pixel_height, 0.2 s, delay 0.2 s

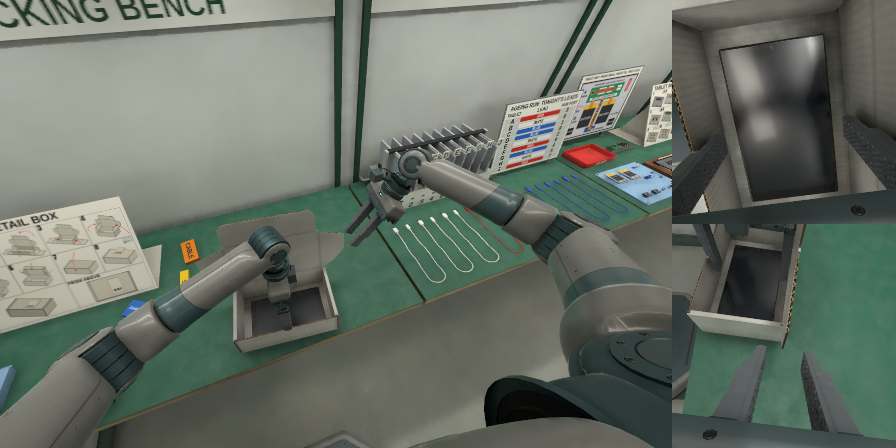R 47 582 514, -55 82 -16, -25 2 97, 39. L -145 717 374, -1 100 0, -25 0 97, 128. Base. Camera 773, 0 72 69, 100 0 0

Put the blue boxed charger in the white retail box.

R352235192500500500500 L259297114499507500456 B500500500
